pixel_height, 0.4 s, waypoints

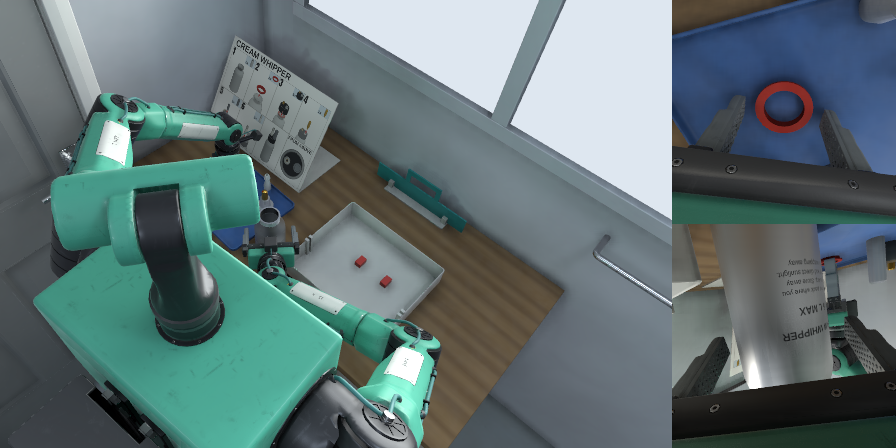R -86 1157 815, -11 31 95, -99 0 -11, 110. L -221 1246 1065, 0 100 0, 38 0 -93, 72. Base. Camera 1270, 6 80 59, 100 -7 0

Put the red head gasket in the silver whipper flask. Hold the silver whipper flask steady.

R269231107500500500500 L231180018500500500500 B500500500
